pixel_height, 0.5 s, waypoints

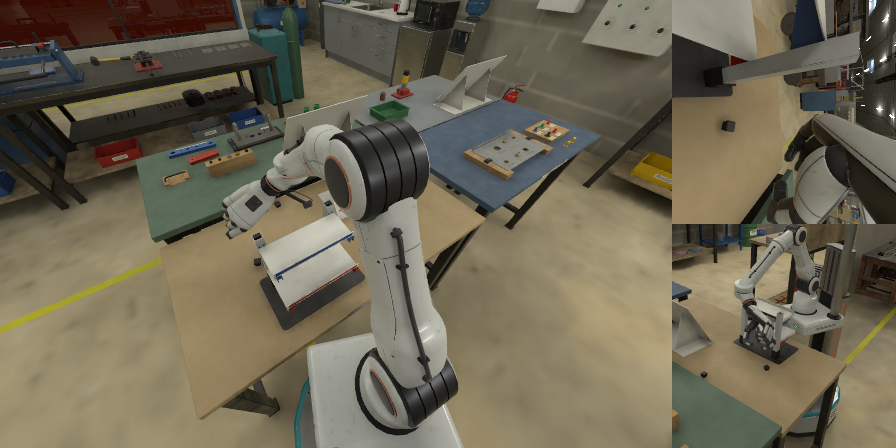R -317 600 526, -54 73 41, -53 8 -84, 20, tips 23 37 155, 24 96 156, 9 62 105, -14 57 94, -30 56 85. Base. Head -11 49. Camera 756, 0 76 65, 100 0 0

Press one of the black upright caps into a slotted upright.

R247249075486443468499t500500500i500500500m501500500r500500500l500500500 B500500500
